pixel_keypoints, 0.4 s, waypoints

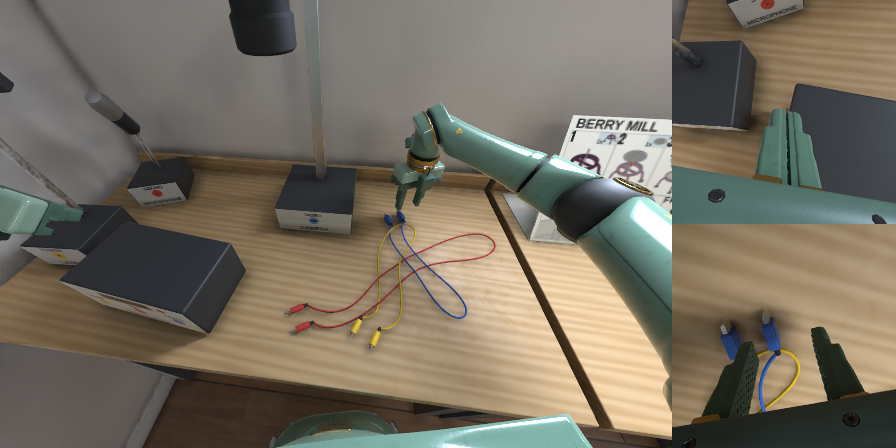R 196 -57 620, -1 67 74, 95 -23 21, 44. L -463 -17 393, -15 9 98, 94 33 11, 0. Base. Head -5 48. Camera 480, 0 -67 -74

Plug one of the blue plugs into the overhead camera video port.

R575416527556473524573467521 L140465499242488500226480499 B500500500
